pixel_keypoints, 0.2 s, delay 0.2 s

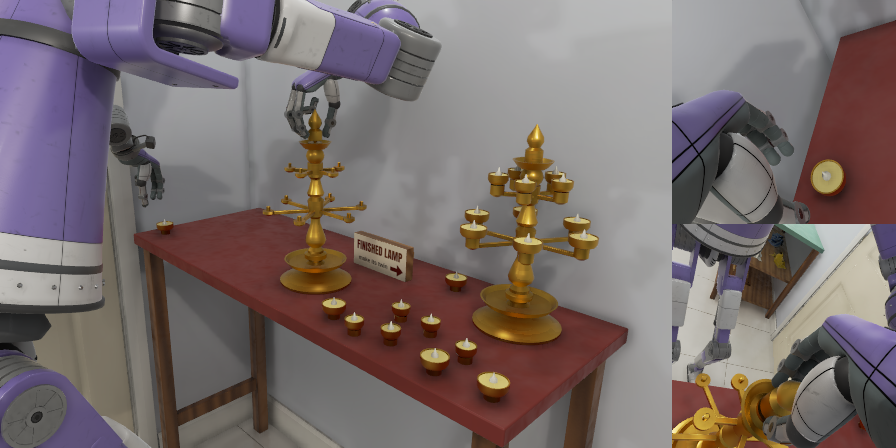R -39 -175 1037, -1 96 29, -94 8 -32, 27, tips 15 26 124, 23 68 125, 7 67 125, -10 40 66. L -458 -65 1372, 0 94 33, -13 32 -94, 46, tips 15 -16 125, 24 -78 125, 6 -77 125, -10 -40 66. Base. Camera 431, 1 -96 -29

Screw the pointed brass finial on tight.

R478259500489358501468360499t500500500i500499500m500499500r500500500 L310388500309465500321454500t500500500i500500500m500500500r500500499
